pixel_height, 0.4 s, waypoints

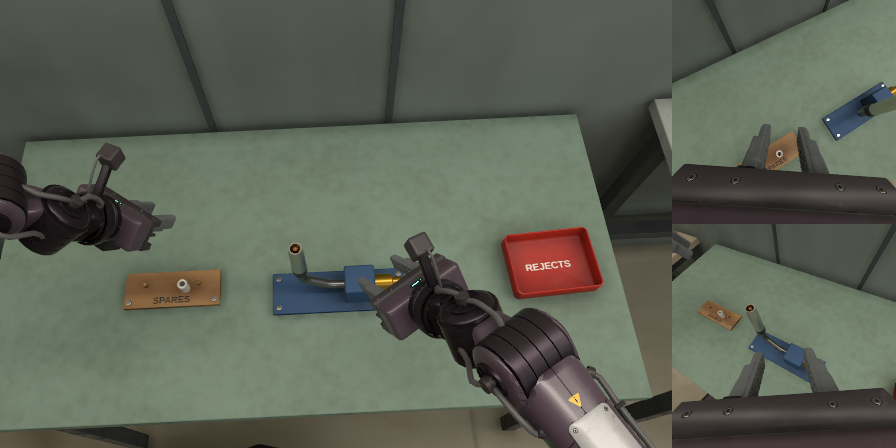R 49 765 285, -42 71 56, 81 1 59, 46. L -290 790 393, 29 85 45, 84 0 -54, 31. Base. Camera 1052, -2 90 43, 100 2 0

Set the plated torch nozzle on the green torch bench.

R289263247480544488500 L155214260500500500500 B500500500
